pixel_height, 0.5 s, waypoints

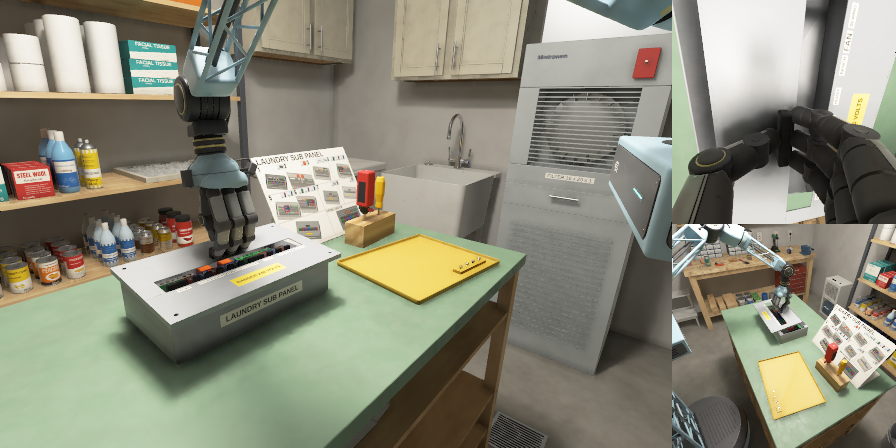R -218 273 720, 12 99 -11, 74 -16 -65, 7, tips 0 -15 174, 30 16 178, 0 15 178, -30 15 179. Camera 424, 0 31 95, 100 -1 0

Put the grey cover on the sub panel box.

R221232153498501498493t500527487i500480491m500480491r500480491
